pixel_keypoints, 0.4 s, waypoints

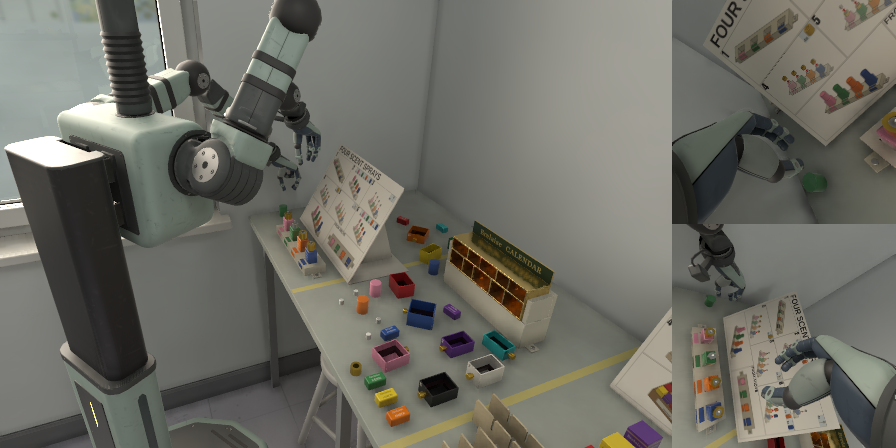R -82 -176 1202, -2 92 40, 53 -33 78, 33, tips 12 17 105, 20 62 106, 5 62 105, -8 34 56. L -159 -126 1510, -2 89 45, -91 17 -39, 22, tips 12 -22 105, 20 -57 106, 5 -57 105, -8 -33 56. Base. Camera 708, 2 -89 -46

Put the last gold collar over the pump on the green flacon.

R488394513486463481491461484t500500500i500499500m500500500r500500500 L452392500448445501457442499t500500500i500500500m500499500r500500500 B500500500
